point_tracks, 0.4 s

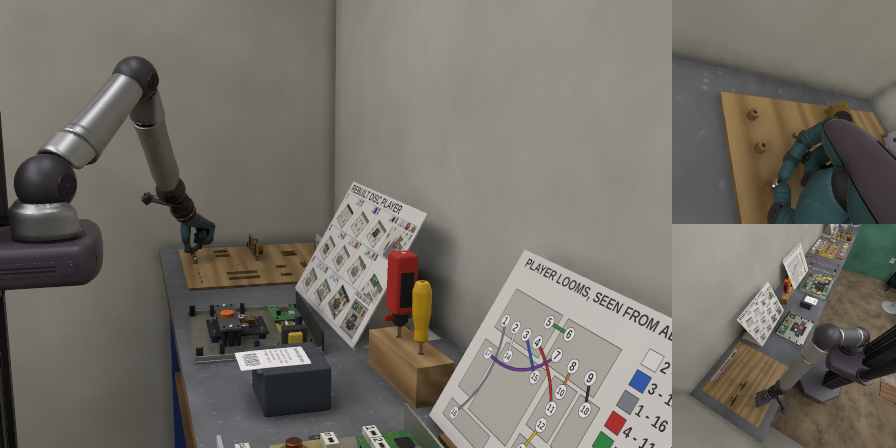R -392 82 2097, 1 97 26, 42 -24 88, 0, tips 18 35 106, 20 53 108, 7 45 63, -10 41 57, -21 41 51. Base. Camera 1368, 1 -98 -21
0: (192.5, 210.8, 2.066)
1: (192.9, 253.4, 2.088)
2: (197.1, 251.4, 2.106)
3: (0.018, 0.035, 0.106)
4: (0.020, 0.053, 0.108)
5: (0.007, 0.045, 0.063)
6: (-0.010, 0.041, 0.057)
7: (-0.021, 0.041, 0.051)
base: (0.000, 0.000, 0.000)

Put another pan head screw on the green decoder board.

0: (194.8, 195.8, 2.044)
1: (194.8, 239.0, 2.066)
2: (199.2, 237.2, 2.083)
3: (0.018, 0.039, 0.103)
4: (0.020, 0.048, 0.104)
5: (0.007, 0.045, 0.062)
6: (-0.010, 0.042, 0.057)
7: (-0.021, 0.042, 0.051)
